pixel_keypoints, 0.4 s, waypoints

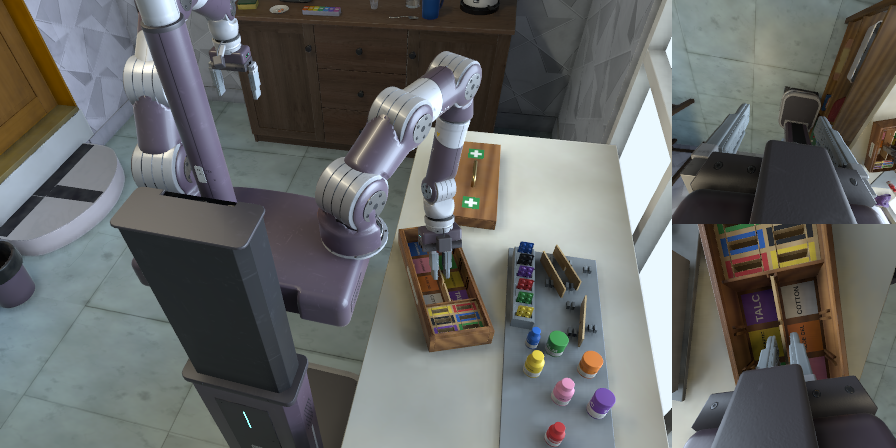R 259 120 1253, 10 92 39, -99 12 -4, 19. L -261 -356 1355, 7 70 72, 96 15 -24, 94. Base. Camera 1045, -7 -69 -72

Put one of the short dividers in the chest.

R608485466617549473601553473 L393238500422304500383298500 B500500500
